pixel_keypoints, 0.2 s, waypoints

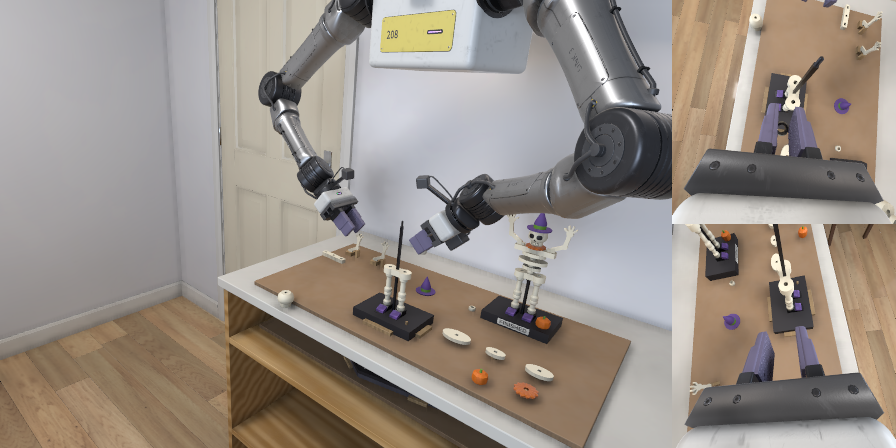R 42 7 1115, 55 78 -28, -65 20 -73, 30. L 183 40 953, -57 50 65, 66 -21 73, 16. Base. Camera 1366, 5 -95 -32

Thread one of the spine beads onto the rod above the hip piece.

R490448500 L618448520579492512574495525 B500500500
